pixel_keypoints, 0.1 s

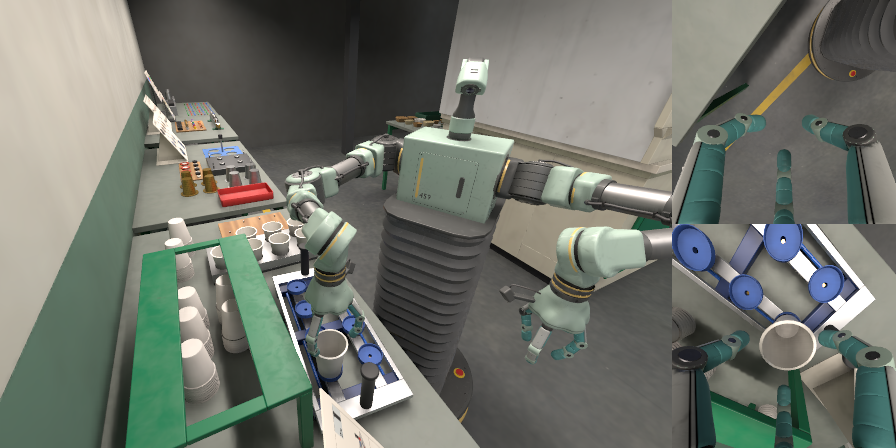R -16 231 659, -3 87 50, 53 43 -73, 87, tips 0 -52 146, 45 26 147, -45 26 146. L 409 251 622, -3 87 49, -17 -49 86, 48, tips 0 32 146, 27 -16 147, -28 -16 147. Base. Camera 708, 2 -87 -49

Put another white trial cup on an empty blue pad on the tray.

R480546495468592500494641492t500500500i501500500m500500500 L723618500t500500500i499499500m500500500 B500500500
